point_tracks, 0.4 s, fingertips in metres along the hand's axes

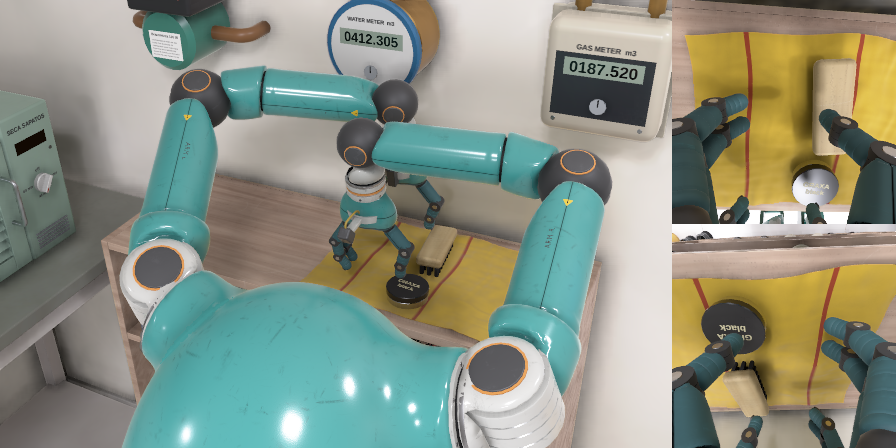R 61 63 1297, 10 77 64, -90 -21 39, 72, tips 0 -46 145, 12 43 147, -12 43 147. L 122 -12 1387, 14 74 66, 89 20 -41, 63, tips 0 41 145, 12 -40 147, -12 -39 147. Base. Camera 789, -3 -85 -52
0: (366.8, 204.3, 1.221)
1: (399.0, 268.7, 1.279)
2: (346.9, 255.9, 1.315)
3 thumb: (0.000, -0.046, 0.145)
4 index: (0.012, 0.043, 0.147)
5 middle: (-0.012, 0.043, 0.147)
10: (399.9, 161.0, 1.308)
11: (428.3, 220.8, 1.370)
12: (383.6, 211.2, 1.404)
13 thumb: (0.000, 0.041, 0.145)
14 index: (0.012, -0.040, 0.147)
15 middle: (-0.012, -0.039, 0.147)
base: (0.000, 0.000, 0.000)

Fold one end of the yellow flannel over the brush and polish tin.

0: (332.6, 205.7, 1.258)
1: (361.2, 273.3, 1.307)
2: (311.5, 260.1, 1.343)
5 middle: (-0.012, 0.044, 0.147)
10: (366.9, 168.0, 1.348)
11: (392.9, 229.5, 1.404)
12: (349.4, 219.0, 1.438)
13 thumb: (0.000, 0.042, 0.145)
15 middle: (-0.012, -0.041, 0.146)
